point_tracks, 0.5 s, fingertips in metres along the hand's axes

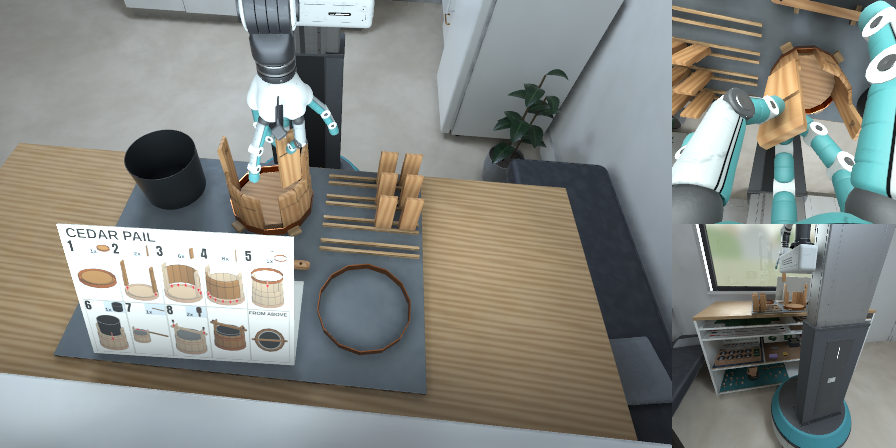R -92 -148 738, -1 56 83, -65 -64 41, 8, tips 0 -13 146, 89 -29 145, 7 9 146, -6 9 146, -90 -29 145. Base. Camera 1704, 2 -56 -83
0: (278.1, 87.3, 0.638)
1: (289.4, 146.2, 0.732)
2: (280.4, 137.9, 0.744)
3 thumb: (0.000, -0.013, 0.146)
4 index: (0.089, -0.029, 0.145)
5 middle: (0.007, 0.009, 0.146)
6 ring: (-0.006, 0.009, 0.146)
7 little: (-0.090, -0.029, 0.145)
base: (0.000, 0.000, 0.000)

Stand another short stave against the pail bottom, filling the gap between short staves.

0: (252.1, 125.2, 0.703)
1: (261.3, 174.6, 0.797)
2: (260.8, 167.1, 0.808)
3 thumb: (0.000, -0.001, 0.139)
5 middle: (0.001, 0.001, 0.140)
6 ring: (0.000, -0.001, 0.140)
7 little: (-0.090, -0.030, 0.145)
